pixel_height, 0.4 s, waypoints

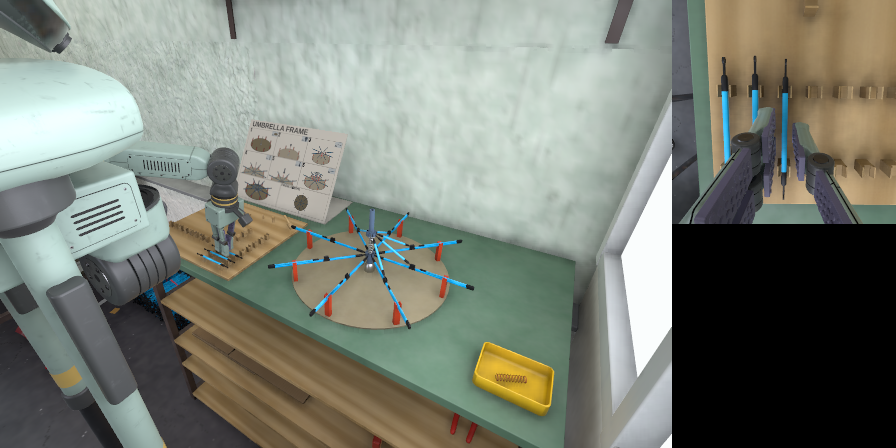R -307 518 790, -18 98 11, 53 0 84, 14. Base. Camera 562, 0 50 87, 100 1 0

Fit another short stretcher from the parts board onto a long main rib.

R226248032500501500486 B500500500
